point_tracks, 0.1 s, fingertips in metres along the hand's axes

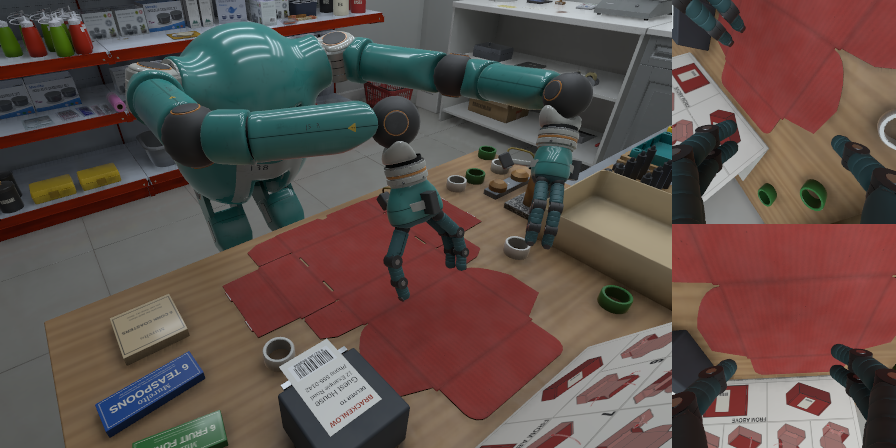R 144 77 639, 27 94 23, 82 -35 46, 94, tips 0 -57 146, 12 55 147, -12 55 147. L 331 20 694, -20 98 6, 32 1 95, 95, tips 0 57 146, 12 -55 147, -12 -55 147. Base. Camera 1335, -2 -82 -58
0: (411.5, 198.9, 0.611)
1: (401.6, 289.0, 0.612)
2: (454.7, 258.8, 0.665)
3 thumb: (0.000, -0.057, 0.146)
4 index: (0.012, 0.055, 0.147)
5 middle: (-0.012, 0.055, 0.147)
10: (550.4, 164.1, 0.687)
11: (529.7, 234.6, 0.748)
12: (539.2, 236.1, 0.639)
13 thumb: (0.000, 0.057, 0.146)
14 index: (0.012, -0.055, 0.147)
15 middle: (-0.012, -0.055, 0.147)
base: (0.000, 0.000, 0.000)

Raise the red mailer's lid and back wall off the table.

0: (417.3, 204.7, 0.611)
1: (409.1, 293.9, 0.613)
2: (459.0, 264.9, 0.664)
3 thumb: (0.000, -0.055, 0.146)
4 index: (0.012, 0.050, 0.147)
5 middle: (-0.012, 0.050, 0.147)
10: (552.2, 170.8, 0.682)
11: (531.8, 241.3, 0.741)
12: (541.1, 243.8, 0.638)
13 thumb: (0.000, 0.056, 0.146)
14 index: (0.012, -0.050, 0.147)
15 middle: (-0.012, -0.050, 0.147)
